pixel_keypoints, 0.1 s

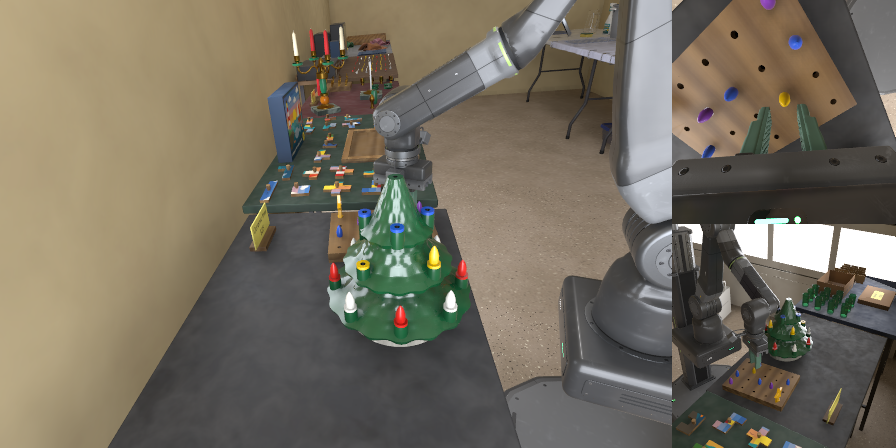R 144 -23 821, 9 86 50, 83 21 -52, 28. Base. Camera 478, -9 -86 -50

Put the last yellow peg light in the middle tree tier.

R565409504555484504575490504 B500500500
